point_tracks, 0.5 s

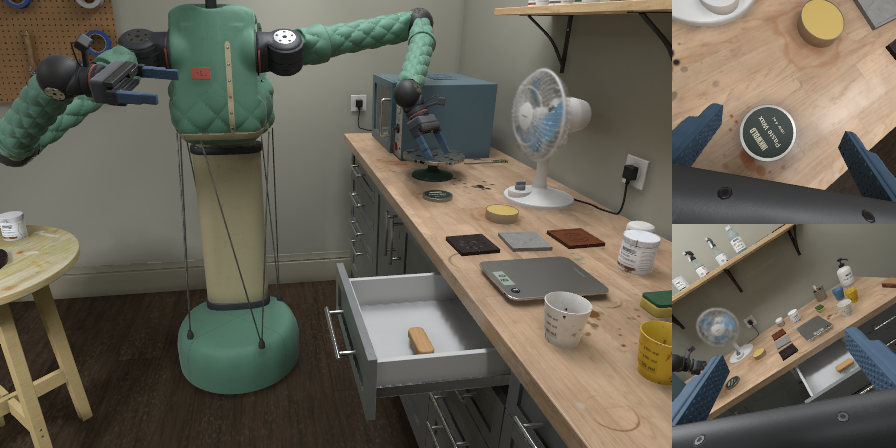R -347 -276 1003, 99 9 -4, -9 61 -78, 110. L 317 -223 1567, 44 90 -7, -61 23 -76, 110. Camera 1433, 0 -93 -37
0: (102.8, 80.1, 1.008)
1: (172.6, 72.8, 1.054)
2: (149.0, 98.7, 0.952)
10: (419.2, 117.7, 1.576)
11: (426.6, 154.2, 1.518)
12: (445.6, 149.0, 1.616)

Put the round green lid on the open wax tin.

0: (102.8, 80.2, 1.008)
1: (172.5, 72.8, 1.054)
2: (149.0, 98.6, 0.952)
10: (422.2, 140.2, 1.595)
11: (429.6, 179.3, 1.550)
12: (445.6, 169.9, 1.651)
